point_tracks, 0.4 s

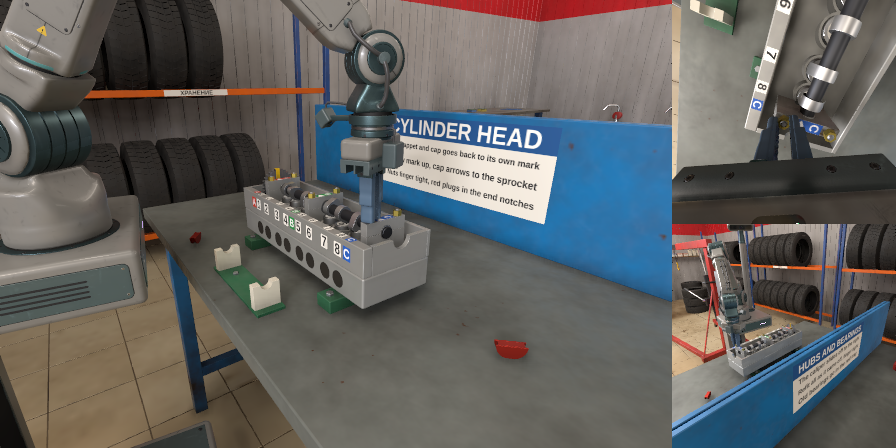R 56 -17 604, 2 94 34, 52 -30 80, 12. Base. Camera 1156, -1 -94 -34
0: (371.3, 135.1, 0.563)
1: (365.4, 214.9, 0.591)
2: (374.4, 209.3, 0.617)
base: (0.000, 0.000, 0.000)

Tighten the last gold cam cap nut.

0: (370.9, 135.2, 0.563)
1: (363.6, 212.5, 0.603)
2: (375.8, 211.6, 0.606)
